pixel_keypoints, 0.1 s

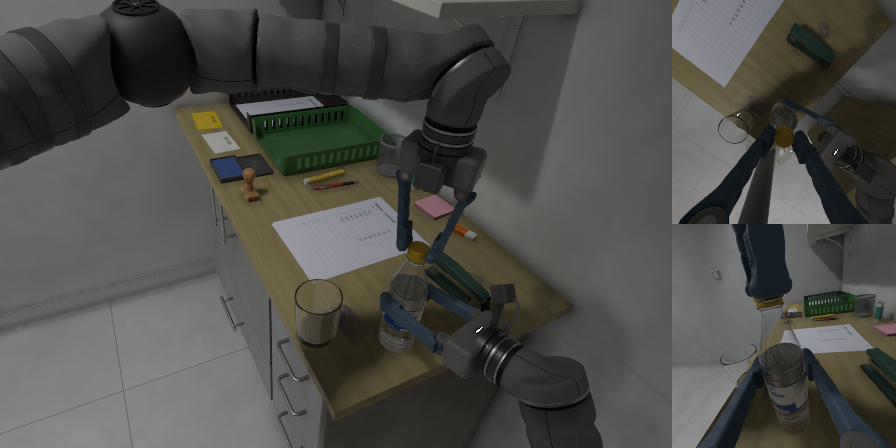R 110 115 708, -62 -37 69, 78 -32 53, 52. L 122 30 636, -8 80 60, 85 36 -37, 28. Camera 619, 8 -79 -60

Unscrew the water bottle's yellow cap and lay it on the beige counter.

R626665500551618502580592499 L600423500596534508569524492
